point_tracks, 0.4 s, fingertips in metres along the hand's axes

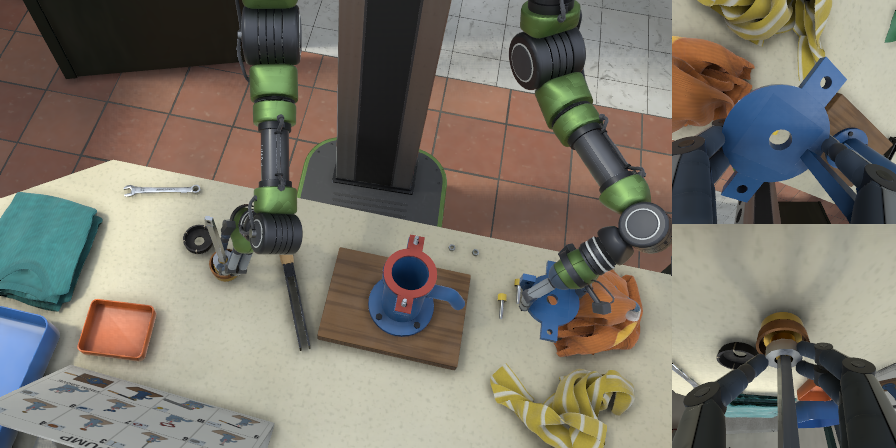R -226 68 1336, -47 50 73, 22 86 -45, 29, tips 0 -26 145, 12 22 147, -12 20 145. L 380 137 1190, -19 53 83, -92 19 -34, 66, tips 0 43 143, 12 -41 145, -12 -39 145. Camera 1277, 1 -46 -89
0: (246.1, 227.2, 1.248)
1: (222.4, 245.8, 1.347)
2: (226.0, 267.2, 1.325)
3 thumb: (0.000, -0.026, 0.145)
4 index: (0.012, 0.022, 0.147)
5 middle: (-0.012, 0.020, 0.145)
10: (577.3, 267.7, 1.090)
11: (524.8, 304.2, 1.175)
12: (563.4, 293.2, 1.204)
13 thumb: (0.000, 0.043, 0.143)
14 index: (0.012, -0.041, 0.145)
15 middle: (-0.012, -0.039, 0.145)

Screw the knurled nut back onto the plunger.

0: (241.4, 219.1, 1.258)
1: (217.7, 245.1, 1.350)
2: (229.0, 265.5, 1.329)
3 thumb: (0.000, -0.028, 0.145)
4 index: (0.012, 0.024, 0.147)
5 middle: (-0.012, 0.022, 0.145)
10: (577.5, 267.3, 1.088)
11: (528.3, 302.9, 1.176)
12: (560.4, 293.9, 1.200)
13 thumb: (0.000, 0.014, 0.137)
14 index: (0.012, -0.021, 0.143)
15 middle: (-0.012, -0.023, 0.144)
